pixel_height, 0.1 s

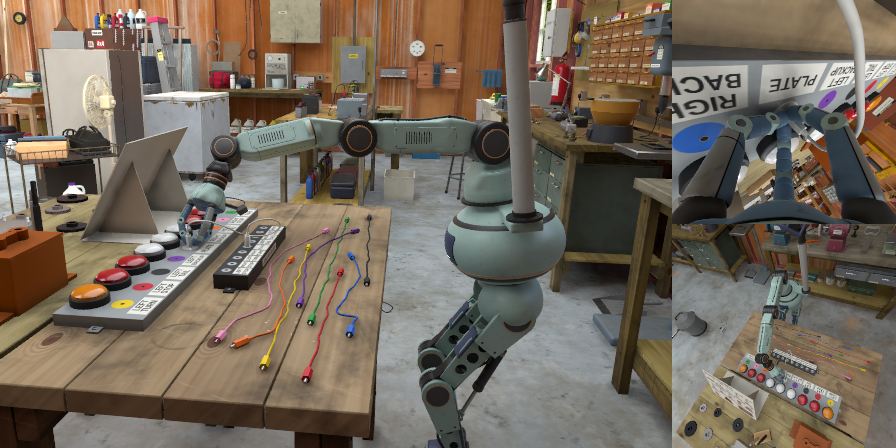R -348 428 1351, -26 80 -55, -37 -60 -71, 2, tips 0 -3 143, 11 6 145, -10 6 145. Base. Camera 464, 0 27 96, 100 -1 0

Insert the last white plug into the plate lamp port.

R194237042501500500525t500481504i509506502m491505502 B500500500
